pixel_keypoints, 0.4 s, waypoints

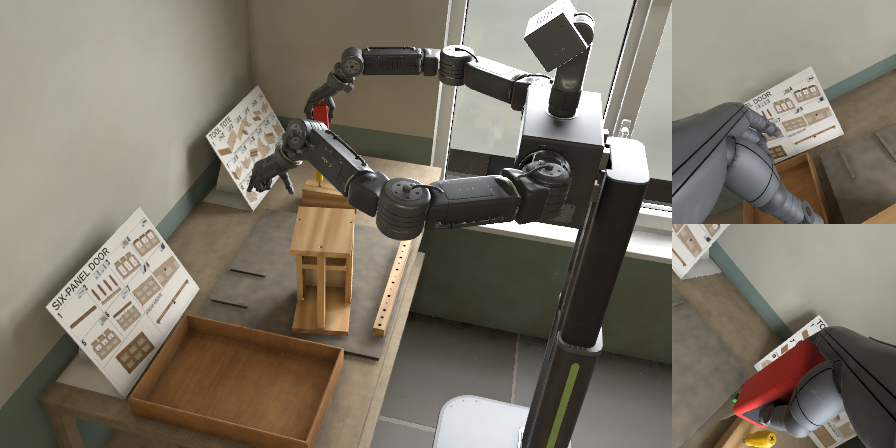R -45 -314 2029, 3 82 57, -100 -1 7, 36, tips 13 15 104, 17 62 105, 3 64 105, -11 54 102, -24 60 92. L -155 -81 1581, 1 70 72, 100 5 -6, 60, tips 13 10 103, 13 -88 104, 5 -37 63, -8 -34 55, -18 -33 50. Base. Camera 2134, 2 -81 -58

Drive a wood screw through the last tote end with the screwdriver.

R486284505494340505481340504t506546478i500468487m501480492r501504501l500500500 L434380505456441504419438505t500500500i500498499m500500500r500500500l500500500 B502506500
